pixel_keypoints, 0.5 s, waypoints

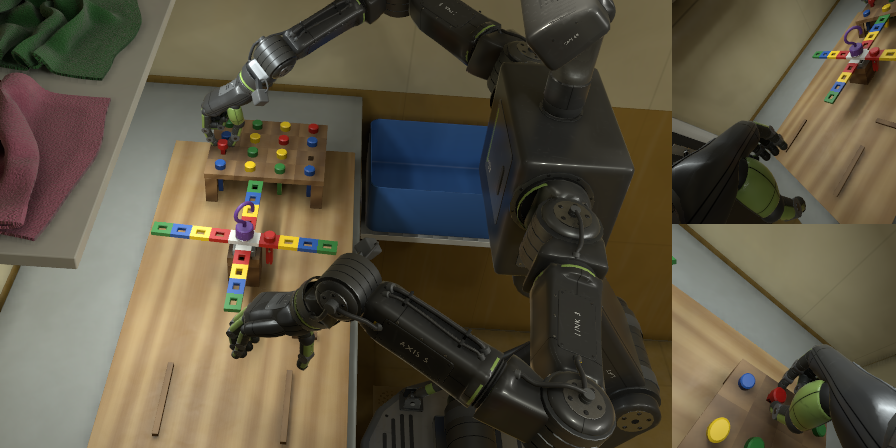R -231 -170 1710, -6 74 67, -100 -6 -2, 8, tips 15 30 124, 16 62 125, 7 44 72, -10 40 64, -21 39 58. L -83 176 1180, -6 75 66, 89 35 -31, 66, tips 15 -6 124, 21 -87 125, 4 -87 125, -13 -87 121, -27 -87 110. Base. Camera 1161, 6 -74 -67

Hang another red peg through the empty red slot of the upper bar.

R382246449390327452379327451t501513496i502488496m500500494r500500494l501501495 L442597500469705499414667501t501500501i500500500m500500500r500500500l500497499 B500500500
